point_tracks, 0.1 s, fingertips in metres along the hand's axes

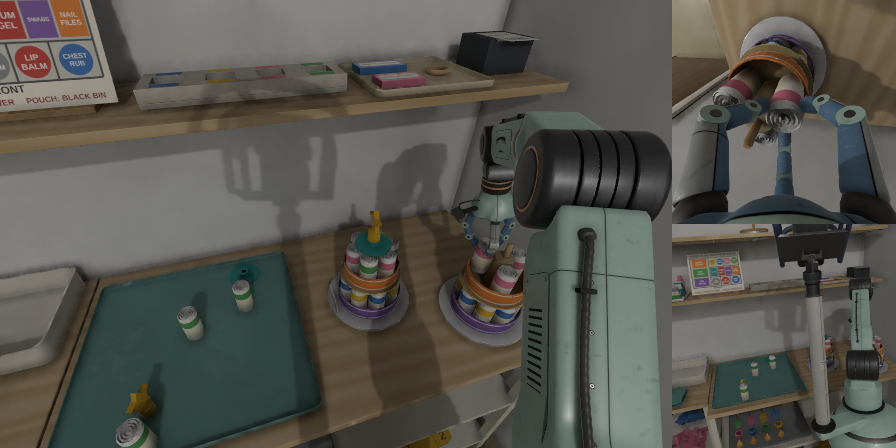R 367 50 761, 14 84 52, 23 -54 81, 39, tips 0 -27 146, 24 14 146, -24 15 146. Base. Camera 730, 0 -78 -63
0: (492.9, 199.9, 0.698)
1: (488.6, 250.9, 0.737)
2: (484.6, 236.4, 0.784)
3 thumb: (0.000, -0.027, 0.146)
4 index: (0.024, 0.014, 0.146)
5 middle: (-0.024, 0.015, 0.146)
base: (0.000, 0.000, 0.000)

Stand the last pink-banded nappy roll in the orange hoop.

0: (490.9, 205.1, 0.706)
1: (486.3, 253.3, 0.751)
2: (483.4, 242.3, 0.787)
3 thumb: (0.000, -0.018, 0.143)
4 index: (0.012, 0.008, 0.141)
5 middle: (-0.013, 0.009, 0.142)
